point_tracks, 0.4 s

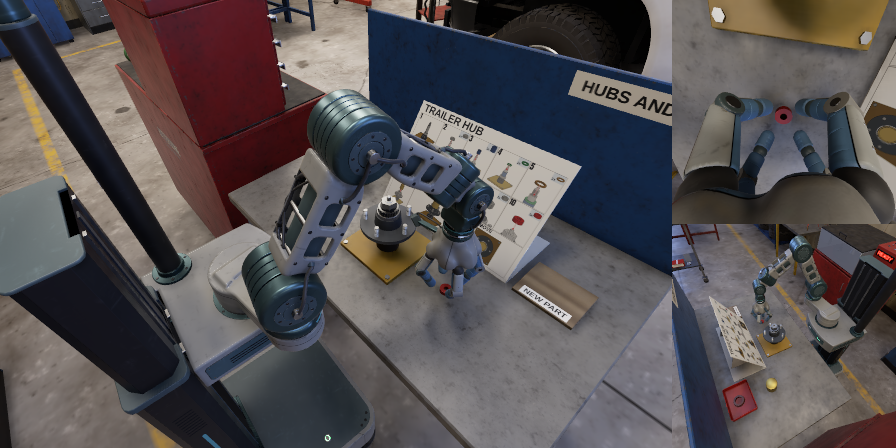R 254 128 840, 8 71 70, 100 -7 -5, 47, tips 0 -33 158, 33 0 157, 0 33 157, -33 0 158. Base. Camera 742, -8 -71 -70
0: (453.4, 244.1, 0.756)
1: (431.0, 279.7, 0.842)
2: (460.5, 277.9, 0.839)
3: (0.000, -0.033, 0.158)
4: (0.033, 0.000, 0.157)
5: (0.000, 0.033, 0.157)
6: (-0.033, 0.000, 0.158)
base: (0.000, 0.000, 0.000)

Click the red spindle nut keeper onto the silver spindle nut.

0: (452.7, 250.5, 0.768)
1: (430.8, 284.9, 0.854)
2: (459.6, 283.2, 0.851)
3: (0.000, -0.032, 0.158)
4: (0.033, 0.000, 0.158)
6: (-0.034, 0.000, 0.157)
